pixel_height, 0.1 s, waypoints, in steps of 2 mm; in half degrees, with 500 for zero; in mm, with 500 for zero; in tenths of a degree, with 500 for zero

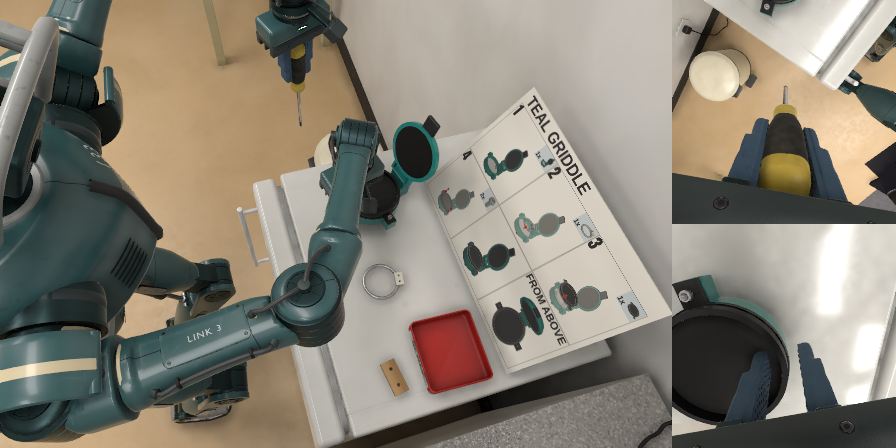R 60 837 455, 0 100 0, -86 0 -50, 26. L -44 630 603, 0 100 -1, -80 0 -60, 29. Base. Camera 1743, 4 90 43, 100 -4 0

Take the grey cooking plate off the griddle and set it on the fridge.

R348200454500500500474 L295068556501501500472 B500500500
